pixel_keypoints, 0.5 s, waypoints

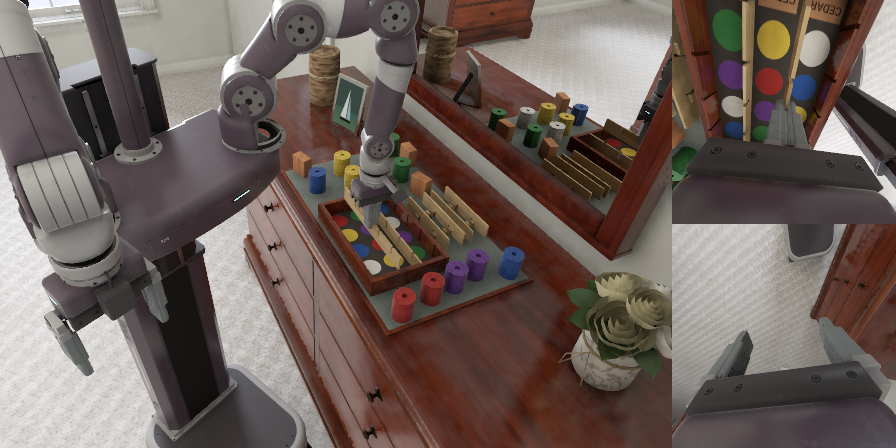R -266 138 622, -2 76 65, 65 -49 58, 94. L 84 -7 1212, -2 76 65, -91 26 -33, 3. Base. Camera 877, 2 -76 -65

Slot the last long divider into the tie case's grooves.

R258563500243708500326624500 L535437501529498502535495500 B500500500
